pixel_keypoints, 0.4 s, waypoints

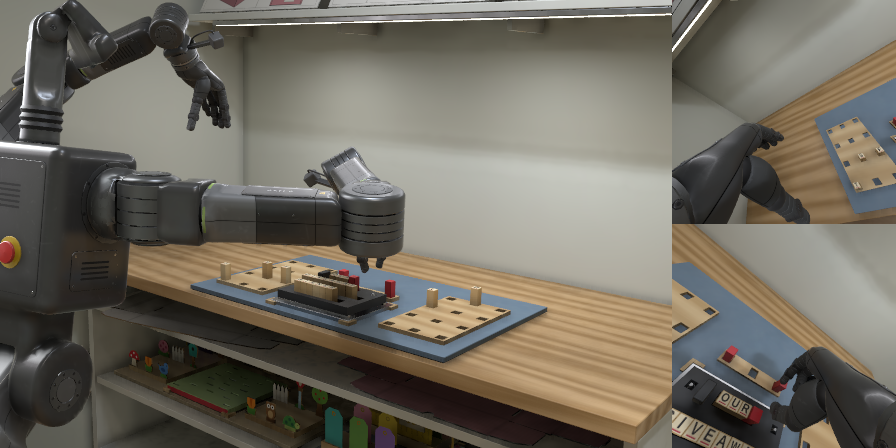R 72 78 1555, -2 98 21, 66 -14 74, 16, tips 15 25 124, 15 69 126, 6 43 74, -10 40 64, -22 39 59. L -269 -212 1667, -2 98 19, -47 16 -87, 96, tips 15 12 123, 21 -106 124, 4 -106 125, -13 -107 122, -28 -104 102. Base. Camera 466, 2 -98 -19

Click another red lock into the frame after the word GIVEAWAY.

R556482514549572514558568512t500501500i500499500m500500500r500500502l500500500 L372263500355351500389347500 B500500500
